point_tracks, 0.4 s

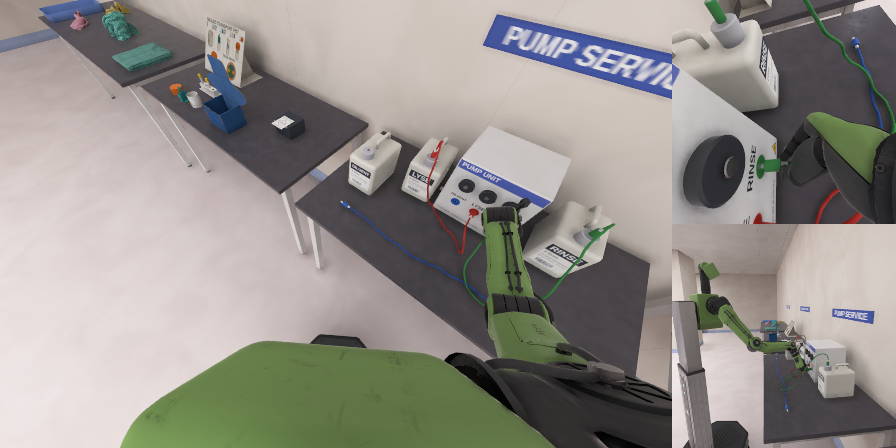R 552 18 797, 23 -26 94, 51 85 11, 0, tips 10 43 122, 15 63 126, 7 44 69, -10 41 61. Base. Head 4 58. Camera 778, 0 -53 -85
0: (506.7, 239.1, 0.685)
1: (488.8, 225.7, 0.796)
2: (491.2, 230.4, 0.799)
3: (0.010, 0.043, 0.122)
4: (0.015, 0.063, 0.126)
5: (0.007, 0.044, 0.069)
6: (-0.010, 0.041, 0.061)
base: (0.000, 0.000, 0.000)
head: (0.070, 1.010)

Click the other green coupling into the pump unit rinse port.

0: (508.0, 235.5, 0.683)
1: (490.1, 221.7, 0.793)
2: (492.6, 226.5, 0.796)
3: (0.016, 0.045, 0.122)
4: (0.017, 0.050, 0.123)
5: (0.007, 0.044, 0.068)
